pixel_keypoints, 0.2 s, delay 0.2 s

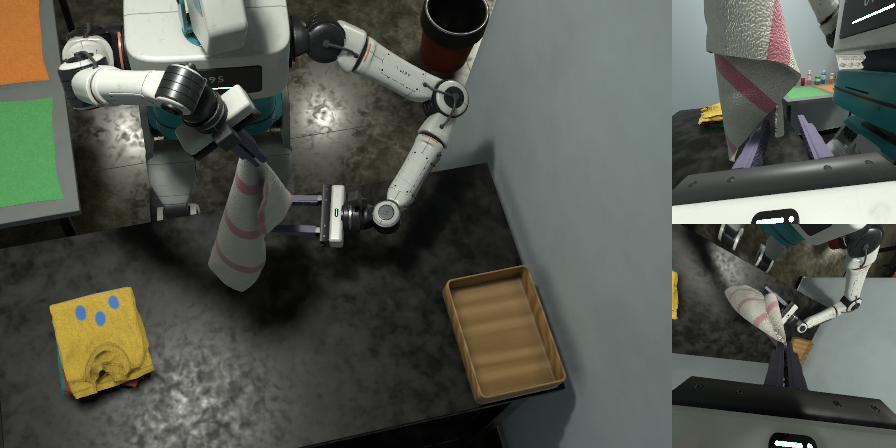R -139 -118 1529, 36 32 88, 81 -57 -13, 3. L -148 -21 1906, -100 -3 9, 5 -95 30, 51. Base. Camera 1882, 7 -43 -90

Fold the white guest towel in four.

R388356500416403500425394500 B500500500
